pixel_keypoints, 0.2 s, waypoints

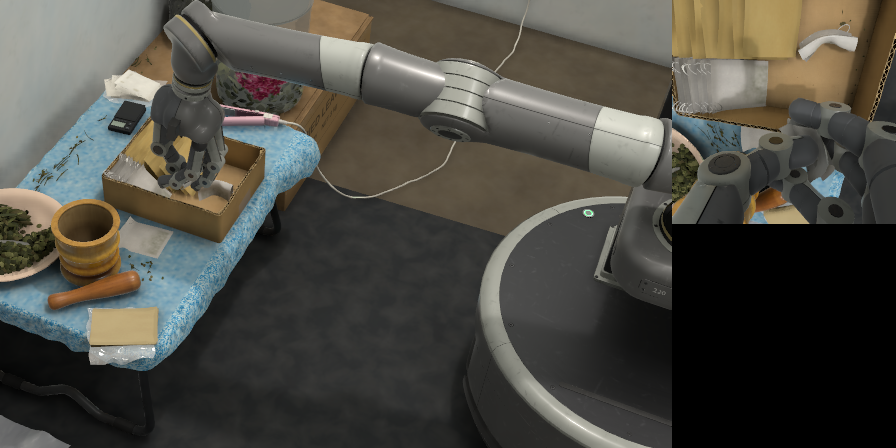R -258 -87 1838, -21 68 70, 93 36 -8, 0, tips 0 16 163, 30 13 174, 0 33 180, -30 -12 171. Camera 1372, 7 -71 -71

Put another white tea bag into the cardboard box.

R355337508341413508352420508t500502500i500500500m500478493r500500499
